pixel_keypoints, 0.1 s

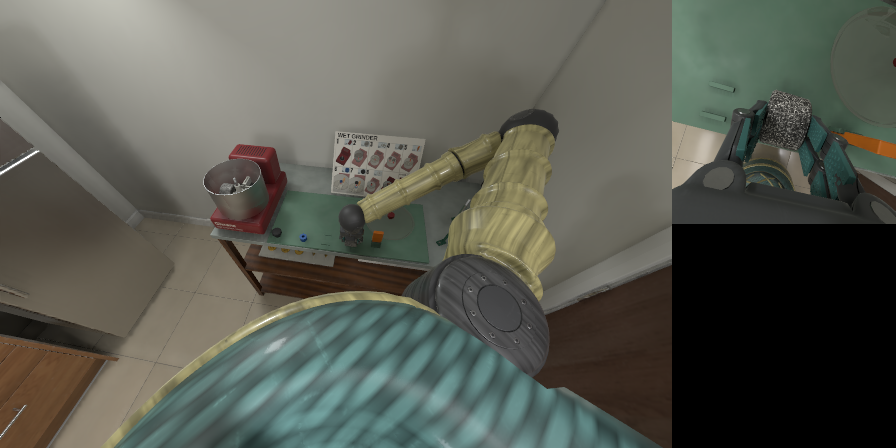R 64 51 920, 6 30 95, 99 12 -10, 52. Base. Head -39 52. Camera 839, 0 -61 -79

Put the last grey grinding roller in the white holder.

R511494474504506476518509477
